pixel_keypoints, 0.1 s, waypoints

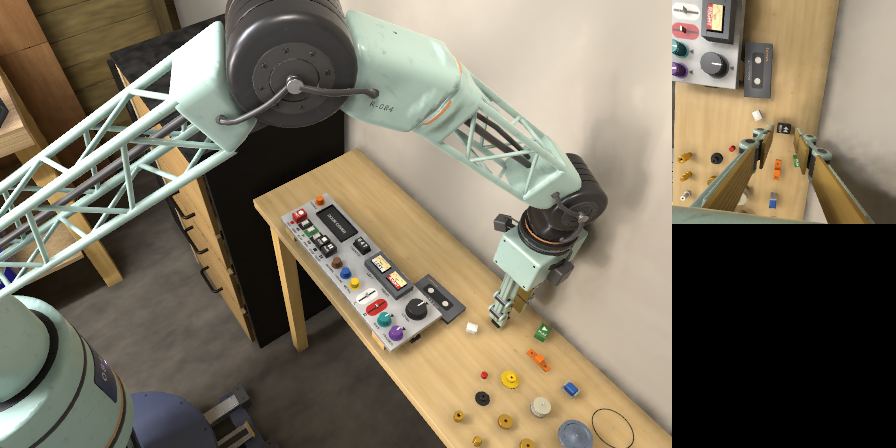R 345 166 992, 2 63 78, 82 -45 34, 41. Base. Camera 947, -2 -63 -78

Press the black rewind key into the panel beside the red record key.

R682588529656646527676624526 B500500500
